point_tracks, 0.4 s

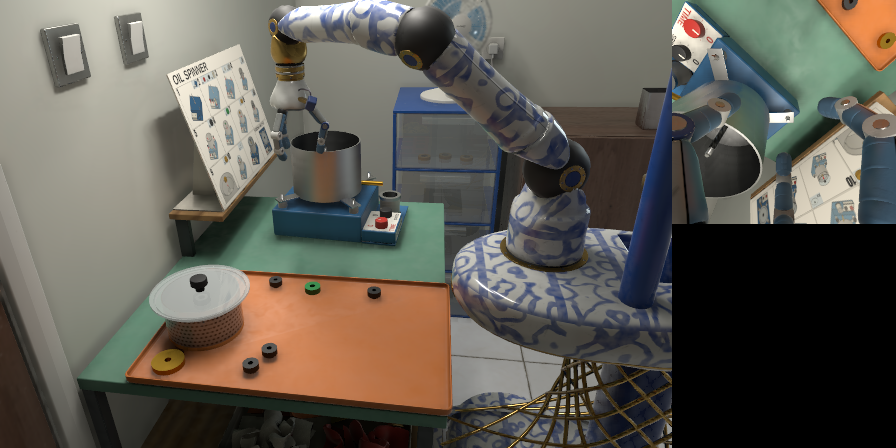R -89 -166 1147, 3 90 44, -100 2 2, 79, tips 0 -54 147, 39 22 147, -39 22 147. Base. Camera 594, -4 -90 -44
0: (290.5, 91.6, 1.094)
1: (316.9, 146.4, 1.147)
2: (271.3, 147.6, 1.148)
3: (0.000, -0.054, 0.147)
4: (0.039, 0.022, 0.147)
5: (-0.039, 0.022, 0.147)
base: (0.000, 0.000, 0.000)

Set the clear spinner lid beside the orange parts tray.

0: (271.5, 108.2, 1.041)
1: (292.8, 165.4, 1.093)
2: (258.7, 166.1, 1.094)
3: (0.000, -0.037, 0.147)
4: (0.028, 0.016, 0.147)
5: (-0.028, 0.016, 0.147)
